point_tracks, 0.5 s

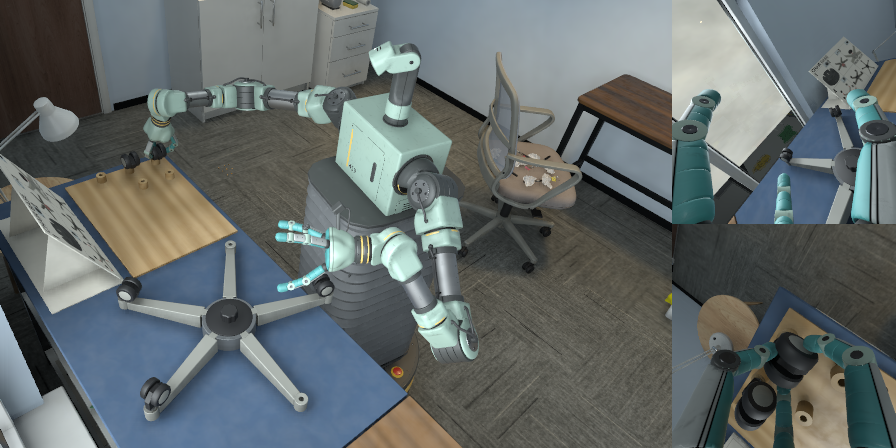R -607 -255 1829, -36 47 80, 57 80 -21, 40, tips 0 -16 147, 29 16 147, -29 17 146. L -110 54 1137, -100 0 -7, -5 -64 77, 142, tips 0 82 147, 71 -41 147, -71 -41 147. Base. Camera 1172, 12 -74 -66
0: (158.8, 125.4, 1.732)
1: (150.9, 140.7, 1.835)
2: (159.7, 154.2, 1.823)
3: (0.000, -0.016, 0.147)
4: (0.029, 0.016, 0.147)
5: (-0.029, 0.017, 0.146)
10: (339.4, 248.6, 1.145)
11: (283.3, 223.9, 1.199)
12: (281.4, 276.3, 1.075)
13: (0.000, 0.082, 0.147)
14: (0.071, -0.041, 0.147)
15: (-0.071, -0.041, 0.147)
base: (0.000, 0.000, 0.000)

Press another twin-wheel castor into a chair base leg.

0: (158.7, 119.1, 1.711)
1: (152.2, 137.1, 1.812)
2: (158.2, 146.3, 1.803)
3: (0.000, 0.009, 0.130)
4: (-0.007, -0.003, 0.126)
5: (0.006, -0.003, 0.126)
10: (339.3, 248.5, 1.145)
11: (283.2, 223.8, 1.199)
12: (281.3, 276.3, 1.075)
